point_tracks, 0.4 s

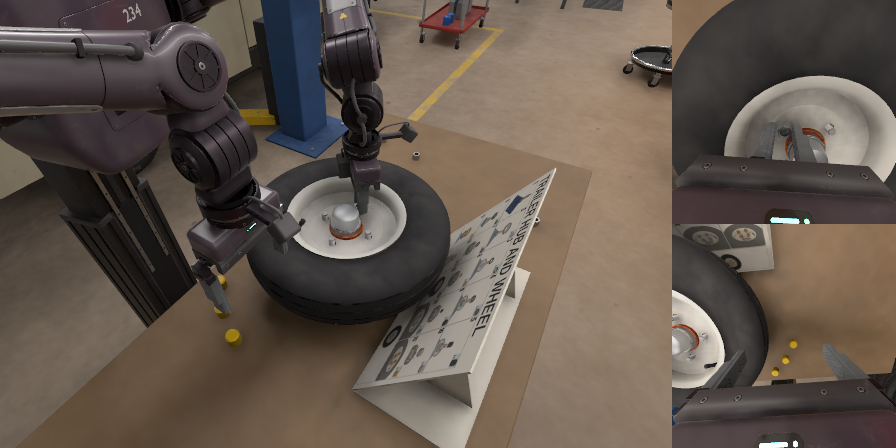R -117 68 525, 3 70 72, -55 61 -57, 110. L 50 -44 756, 3 71 70, 15 69 -71, 23. Base. Camera 664, -4 -71 -71
0: (232.9, 209.9, 0.439)
1: (281.1, 241.9, 0.562)
2: (218.3, 305.8, 0.488)
10: (360.7, 151.0, 0.671)
11: (361.9, 208.5, 0.740)
12: (357.6, 194.5, 0.771)
base: (0.000, 0.000, 0.000)

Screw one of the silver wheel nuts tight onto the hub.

0: (226.7, 211.6, 0.434)
1: (276.6, 243.7, 0.558)
2: (212.4, 308.3, 0.483)
10: (361.4, 144.6, 0.663)
11: (362.4, 203.3, 0.732)
12: (358.1, 189.4, 0.762)
